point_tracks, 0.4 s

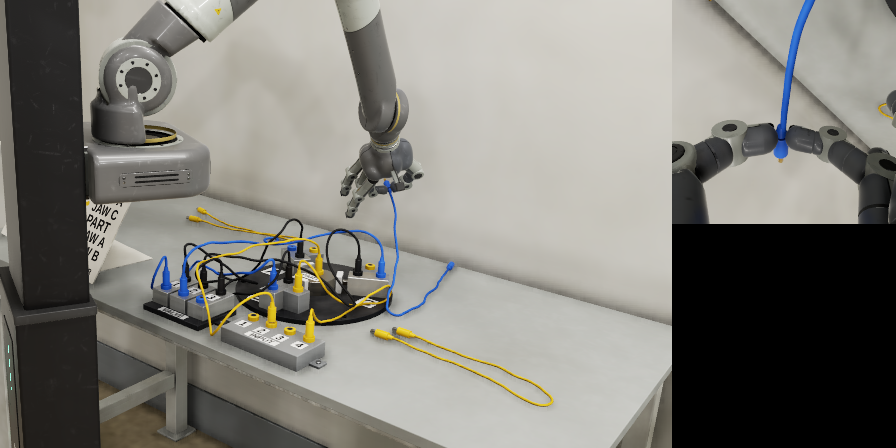R 117 -75 1779, 9 53 84, -97 24 -4, 5, tips 0 -17 157, 30 95 176, 0 11 160, -30 94 176. Base. Camera 636, 6 -95 -30
0: (385.3, 157.3, 1.677)
1: (392.8, 188.1, 1.779)
2: (381.8, 190.8, 1.778)
3: (0.000, -0.017, 0.157)
4: (0.030, 0.095, 0.176)
5: (0.000, 0.011, 0.160)
6: (-0.030, 0.094, 0.176)
base: (0.000, 0.000, 0.000)

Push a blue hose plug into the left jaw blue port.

0: (340.3, 134.8, 1.728)
1: (347.7, 167.7, 1.828)
2: (339.5, 170.2, 1.826)
3: (0.000, -0.010, 0.153)
4: (0.030, 0.091, 0.178)
5: (0.000, -0.002, 0.152)
6: (-0.030, 0.091, 0.178)
